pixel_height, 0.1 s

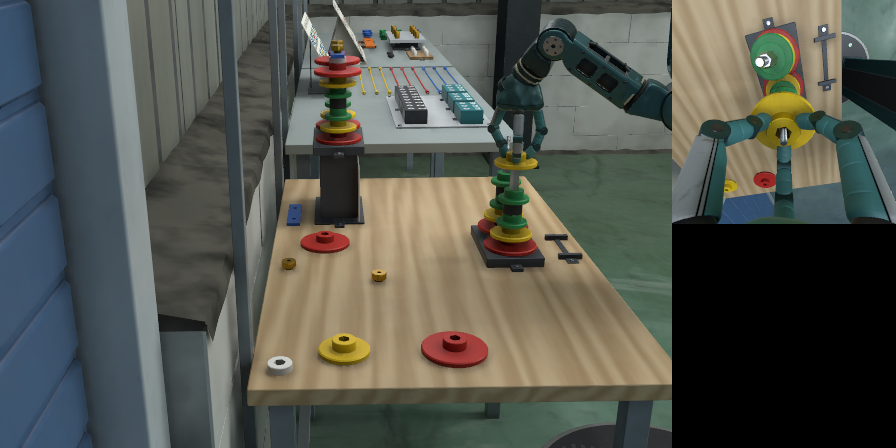R 363 423 1554, 1 100 -1, 74 -1 -68, 33, tips 0 -26 152, 21 12 152, -22 12 152. Base. Camera 650, 0 35 94, 100 1 0

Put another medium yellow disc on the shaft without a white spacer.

R515166198500500500485t500511496i485492493m514492493 B500500500
